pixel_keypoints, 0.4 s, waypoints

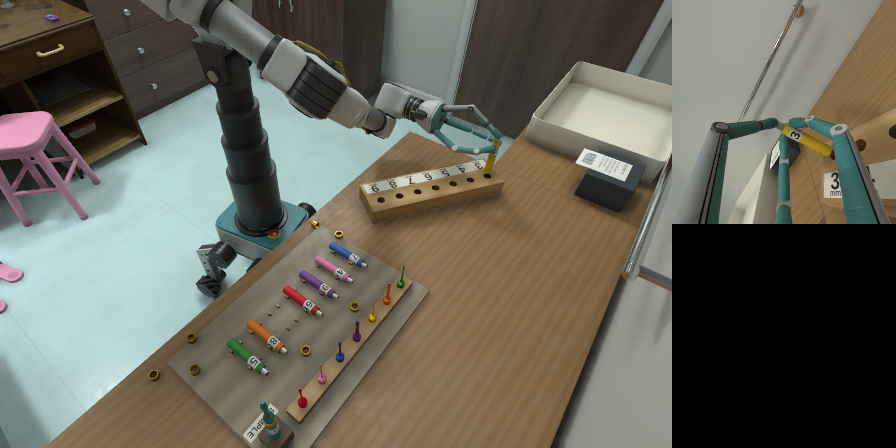R 374 -194 952, 77 47 -43, 1 67 74, 18, tips 0 -17 200, 13 7 201, -13 7 201. Base. Camera 724, -1 -67 -74

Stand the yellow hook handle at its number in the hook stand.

R612359512658382521655394510t500504499i488496496m512497496 B500500500
